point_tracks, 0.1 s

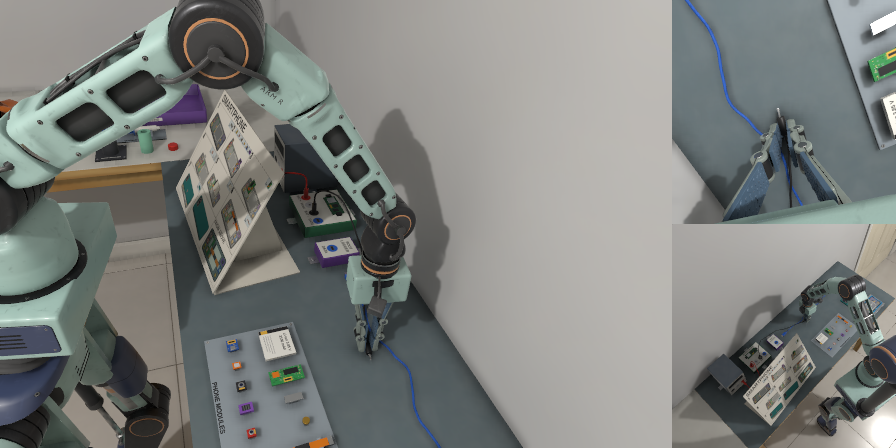R 60 216 855, -7 82 57, -99 3 -17, 10. Base. Camera 702, 8 -80 -60
0: (374.4, 291.6, 0.787)
1: (374.8, 338.0, 0.858)
2: (359.0, 339.2, 0.853)
base: (0.000, 0.000, 0.000)

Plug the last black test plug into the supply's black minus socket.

0: (373.8, 282.7, 0.783)
1: (371.5, 330.2, 0.853)
2: (361.1, 331.1, 0.849)
